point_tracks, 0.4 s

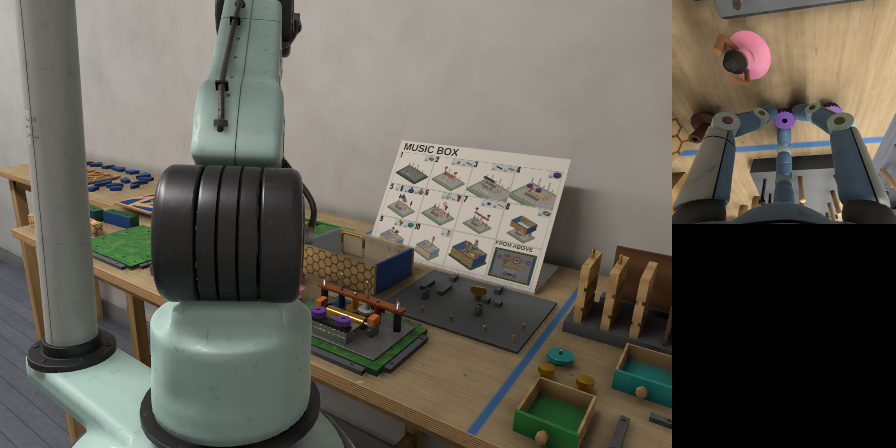R -144 131 1074, 0 95 30, -96 8 -28, 20, tips 0 -18 146, 16 10 146, -15 9 146. Base. Camera 466, 1 -95 -30
0: (262.8, 231.0, 1.039)
1: (274.7, 285.2, 1.080)
2: (255.3, 287.5, 1.069)
3: (0.000, -0.018, 0.146)
4: (0.016, 0.010, 0.146)
5: (-0.015, 0.009, 0.146)
base: (0.000, 0.000, 0.000)

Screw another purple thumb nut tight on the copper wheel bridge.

0: (262.7, 231.0, 1.039)
1: (271.0, 285.6, 1.078)
2: (259.1, 287.0, 1.071)
3: (0.000, -0.009, 0.142)
4: (0.005, 0.002, 0.140)
5: (-0.005, 0.003, 0.141)
